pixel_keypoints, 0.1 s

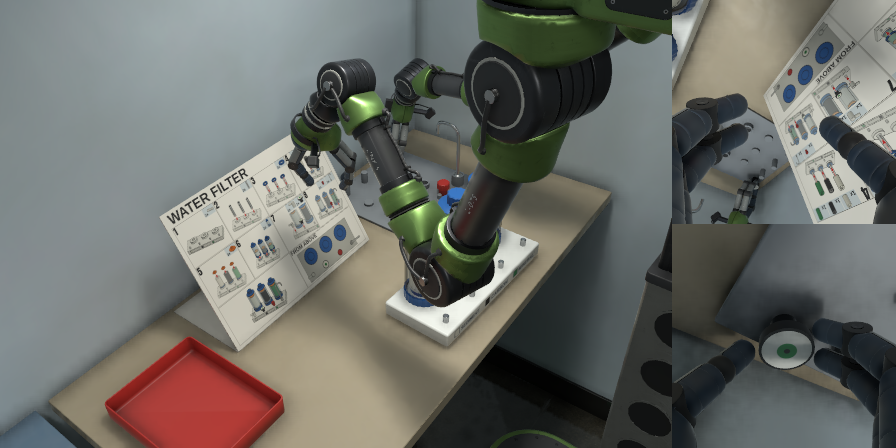R 154 -204 1804, -15 82 55, 0 56 -83, 40, tips 0 -29 145, 12 28 146, -12 28 146. L -18 -86 1291, 15 66 74, -98 -1 21, 49, tips 0 34 146, 12 -33 146, -12 -32 147. Base. Camera 1774, -6 -80 -60

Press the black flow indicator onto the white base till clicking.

R565323500556378498557391502t500504500i500495500m500496500 L479360500471432501509431500t500500500i500500500m500500500
